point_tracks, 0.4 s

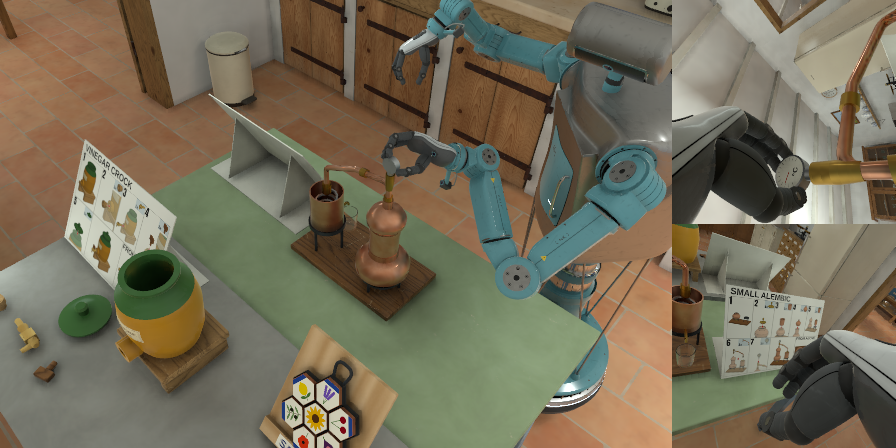R 210 -404 1587, -2 87 49, -100 -4 3, 28, tips 15 25 124, 22 69 125, 4 68 125. L 127 -129 1226, -72 49 -50, 57 82 -1, 29, tips 14 -27 123, 21 -73 125, 4 -70 124. Base. Camera 1184, 0 -71 -71
0: (413.9, 34.2, 1.528)
1: (418.6, 78.9, 1.587)
2: (401.3, 78.3, 1.588)
3: (0.015, 0.025, 0.124)
4: (0.022, 0.069, 0.125)
5: (0.004, 0.068, 0.125)
10: (429.0, 139.9, 1.285)
11: (400.3, 172.5, 1.226)
12: (387.4, 153.8, 1.226)
13: (0.014, -0.027, 0.123)
14: (0.021, -0.073, 0.125)
15: (0.004, -0.070, 0.124)
base: (0.000, 0.000, 0.000)

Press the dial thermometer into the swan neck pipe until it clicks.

0: (413.5, 34.4, 1.528)
1: (418.3, 79.1, 1.586)
2: (401.0, 78.4, 1.588)
10: (427.9, 140.1, 1.286)
11: (399.1, 172.8, 1.227)
12: (386.2, 154.7, 1.227)
13: (0.014, -0.026, 0.124)
14: (0.021, -0.074, 0.125)
15: (0.004, -0.071, 0.124)
